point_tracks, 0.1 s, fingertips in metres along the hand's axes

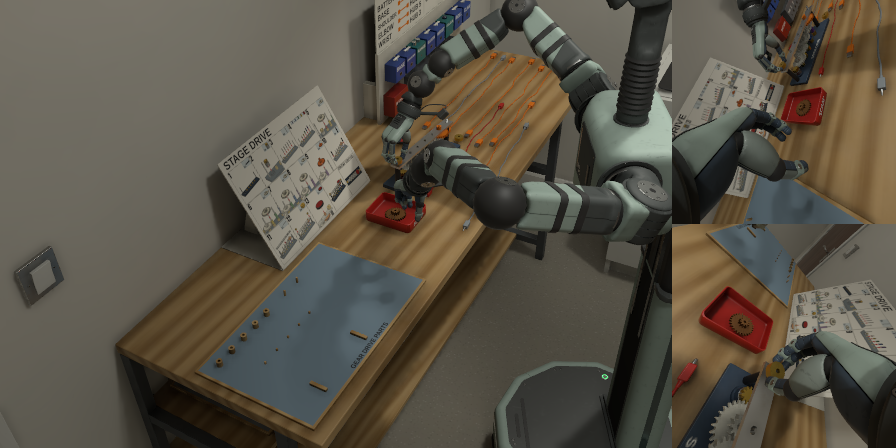R 163 -173 1994, 7 79 61, -78 42 -46, 18, tips 13 24 104, 21 54 105, 5 54 105, -8 35 48. L 176 -31 1751, 6 78 62, 37 55 -75, 40, tips 13 -13 105, 20 -65 105, 6 -66 106, -9 -34 55. Base. Camera 1203, -7 -79 -62
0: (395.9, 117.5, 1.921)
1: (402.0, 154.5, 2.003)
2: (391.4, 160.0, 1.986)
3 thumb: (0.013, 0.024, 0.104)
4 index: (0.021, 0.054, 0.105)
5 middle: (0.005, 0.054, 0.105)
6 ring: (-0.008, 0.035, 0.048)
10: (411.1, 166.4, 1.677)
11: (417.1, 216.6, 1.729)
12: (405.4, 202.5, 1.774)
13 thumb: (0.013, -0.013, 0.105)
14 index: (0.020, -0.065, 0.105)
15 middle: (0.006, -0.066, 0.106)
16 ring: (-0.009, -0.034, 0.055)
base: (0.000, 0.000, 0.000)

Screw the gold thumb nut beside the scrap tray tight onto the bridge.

0: (395.6, 117.5, 1.921)
1: (400.8, 156.5, 1.996)
2: (392.5, 158.0, 1.993)
3 thumb: (0.016, 0.040, 0.099)
4 index: (0.019, 0.045, 0.102)
5 middle: (0.005, 0.046, 0.102)
6 ring: (-0.009, 0.035, 0.047)
10: (411.0, 166.5, 1.677)
11: (417.0, 216.7, 1.729)
12: (405.3, 202.5, 1.774)
13 thumb: (0.013, -0.012, 0.105)
14 index: (0.020, -0.066, 0.105)
